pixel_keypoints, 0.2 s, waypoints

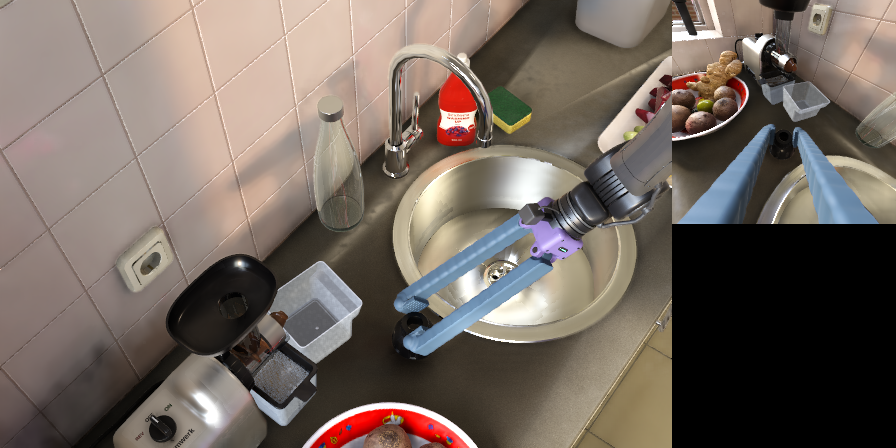R 133 160 1328, -65 54 54, -17 -79 59, 46. Camera 1245, -7 -59 -81

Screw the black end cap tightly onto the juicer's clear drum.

R633570486582649482575607482
